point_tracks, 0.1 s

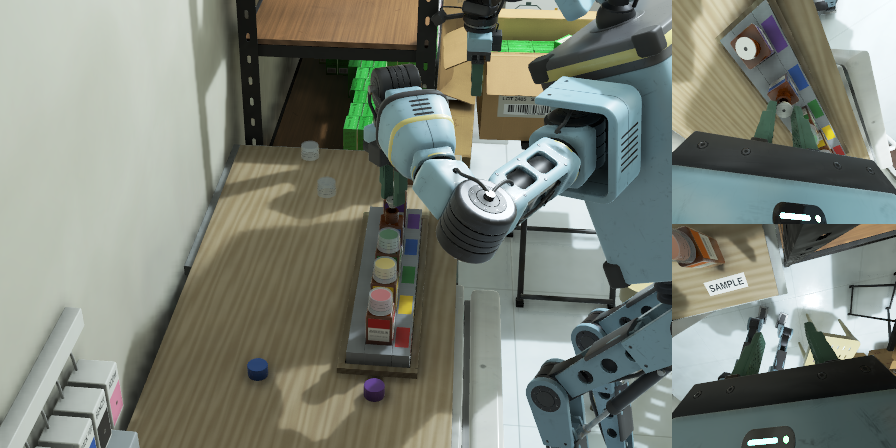R 289 -290 2107, 1 83 55, 11 -55 83, 56. L 100 -51 1793, 1 84 55, 62 43 -66, 22. Base. Camera 1102, -1 -83 -55
0: (478.8, 27.3, 2.041)
1: (475.3, 90.2, 2.075)
2: (475.1, 74.2, 2.138)
10: (393.6, 133.1, 1.727)
11: (400.0, 198.5, 1.779)
12: (384.3, 188.8, 1.807)
base: (0.000, 0.000, 0.000)

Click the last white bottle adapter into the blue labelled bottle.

0: (478.8, 27.3, 2.041)
1: (475.3, 90.2, 2.075)
2: (475.1, 74.1, 2.138)
10: (393.6, 137.8, 1.732)
11: (398.2, 201.9, 1.787)
12: (385.9, 194.2, 1.809)
